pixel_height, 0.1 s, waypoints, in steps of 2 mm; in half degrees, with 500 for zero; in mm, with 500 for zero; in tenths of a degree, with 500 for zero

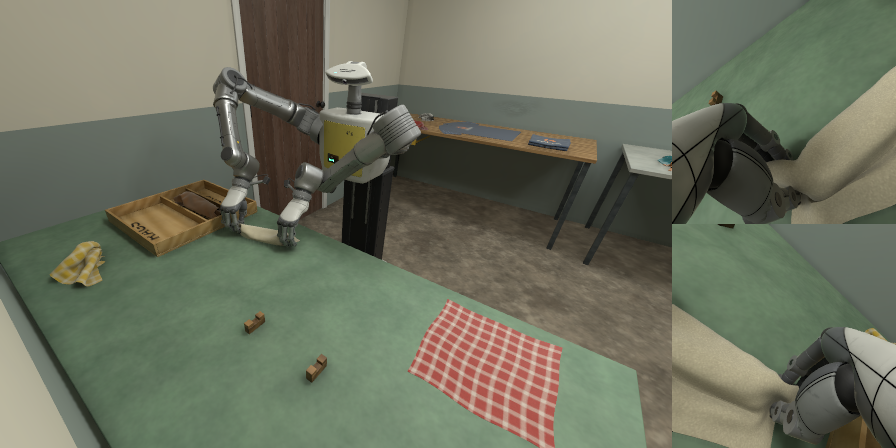R -340 571 954, -1 100 -2, -34 -2 -94, 0, tips 18 47 132, 25 62 136, 6 56 133, -11 55 132. L -146 571 877, -1 100 -1, 44 2 90, 10, tips 16 -37 133, 25 -64 136, 7 -62 136, -11 -55 132. Base. Camera 1410, 1 50 87, 100 -3 0

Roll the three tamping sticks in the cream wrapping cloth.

R238226422500500500501t502522489i496480492m500495497r500499500 L288238422500501500490t503471488i497521492m500512495r500500500 B500500500
